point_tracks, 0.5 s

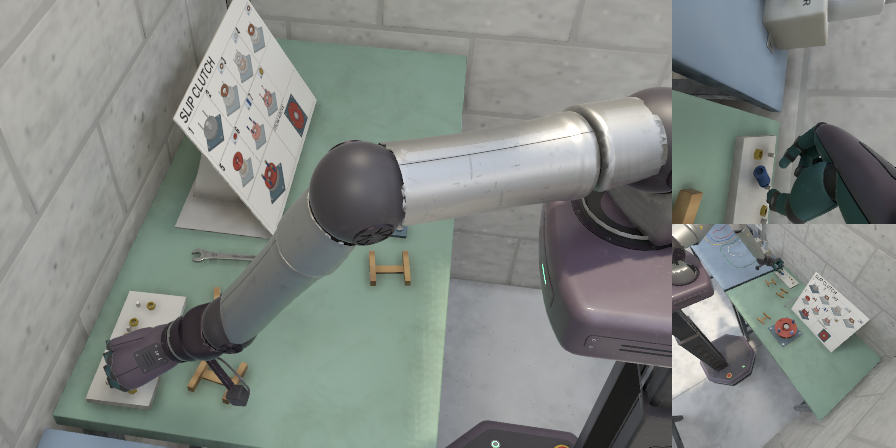R -312 212 1126, -43 8 90, -79 45 -42, 16, tips 15 25 124, 15 68 126, 7 43 74, -10 40 66, -21 39 60. Base. Camera 1875, 0 -69 -73
0: (145.4, 370.6, 1.019)
1: (140.1, 356.6, 1.134)
2: (118.4, 369.1, 1.119)
3: (0.015, 0.025, 0.124)
4: (0.015, 0.068, 0.126)
5: (0.007, 0.043, 0.074)
6: (-0.010, 0.040, 0.066)
7: (-0.021, 0.039, 0.060)
base: (0.000, 0.000, 0.000)

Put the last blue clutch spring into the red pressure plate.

0: (148.6, 380.7, 1.039)
1: (142.7, 365.4, 1.154)
2: (121.6, 378.1, 1.139)
4: (0.015, 0.069, 0.126)
5: (0.006, 0.043, 0.074)
